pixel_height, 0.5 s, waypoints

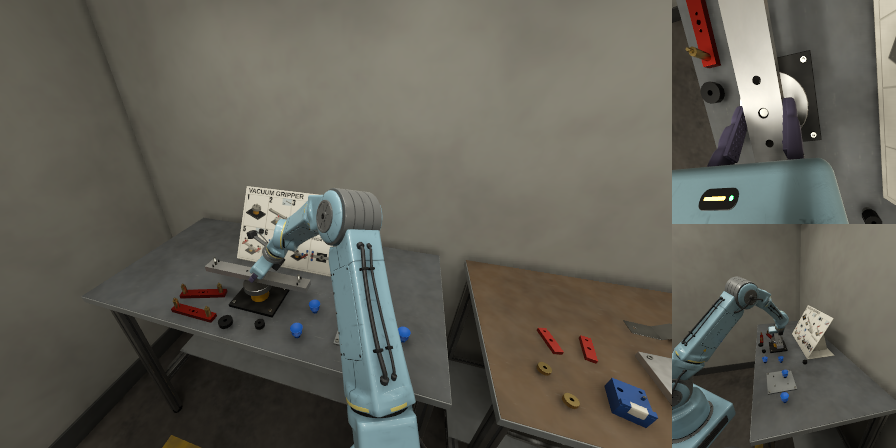R -249 555 666, -58 80 16, 28 1 96, 40. Base. Camera 663, 0 50 87, 100 0 0

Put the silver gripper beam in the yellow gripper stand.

R260272096500500500490
